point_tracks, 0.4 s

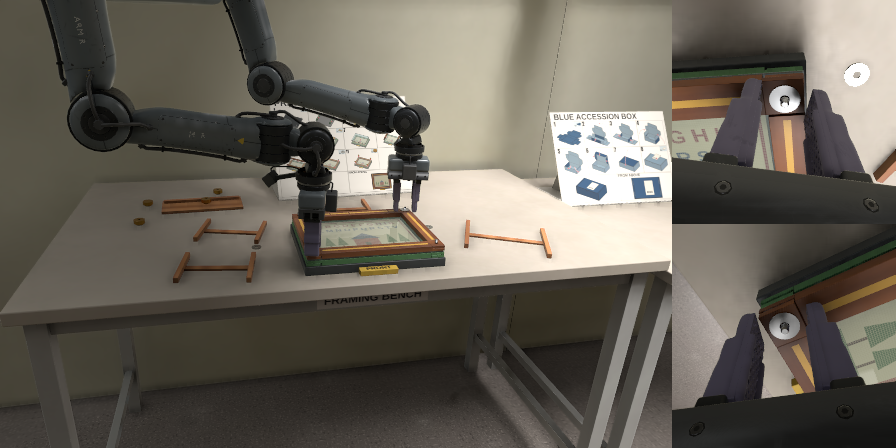R -46 43 1042, -3 93 36, 5 -36 93, 34. L 170 -45 1279, -3 93 37, 100 4 -3, 34. Base. Camera 485, 3 -93 -37
0: (312.7, 187.2, 0.999)
1: (310.6, 249.9, 1.017)
2: (313.1, 239.2, 1.067)
10: (407.8, 157.1, 1.235)
11: (415.0, 205.1, 1.278)
12: (393.1, 204.2, 1.280)
base: (0.000, 0.000, 0.000)

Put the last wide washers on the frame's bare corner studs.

0: (309.9, 175.5, 0.995)
1: (306.9, 239.4, 1.010)
2: (311.4, 227.7, 1.067)
10: (408.1, 153.5, 1.232)
11: (415.3, 201.8, 1.275)
12: (393.3, 200.9, 1.277)
